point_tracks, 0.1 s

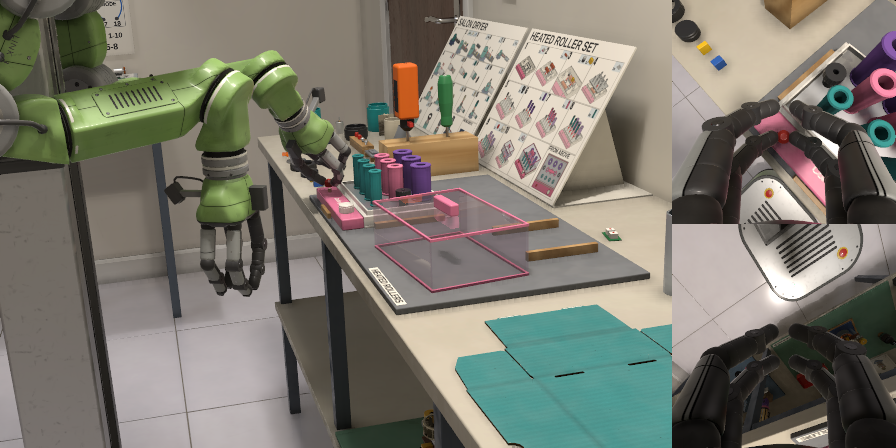R -133 78 1238, 6 95 29, 31 -30 90, 9, tips 18 -12 147, 18 12 146, -18 12 146, -18 -13 147. L -9 -96 1680, 40 55 73, 84 11 -54, 8, tips 18 12 147, 18 -12 147, -18 -13 147, -18 13 147. Base. Camera 1245, -6 -95 -29
0: (227.5, 195.0, 1.203)
1: (231.8, 284.9, 1.225)
2: (240.5, 277.3, 1.251)
3: (0.018, -0.012, 0.147)
4: (0.018, 0.012, 0.146)
5: (-0.018, 0.012, 0.146)
6: (-0.018, -0.013, 0.147)
10: (301.9, 129.3, 1.593)
11: (336.4, 171.0, 1.673)
12: (323.4, 169.8, 1.688)
13: (0.018, 0.012, 0.147)
14: (0.018, -0.012, 0.147)
15: (-0.018, -0.013, 0.147)
16: (-0.018, 0.013, 0.147)
base: (0.000, 0.000, 0.000)

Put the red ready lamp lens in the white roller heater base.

0: (227.3, 195.1, 1.203)
1: (231.7, 285.0, 1.225)
2: (240.3, 277.4, 1.251)
3: (0.018, -0.013, 0.147)
4: (0.018, 0.013, 0.147)
5: (-0.018, 0.012, 0.147)
10: (302.9, 130.4, 1.590)
11: (337.1, 172.1, 1.671)
12: (324.1, 170.8, 1.686)
15: (-0.018, -0.002, 0.143)
16: (-0.018, 0.002, 0.142)
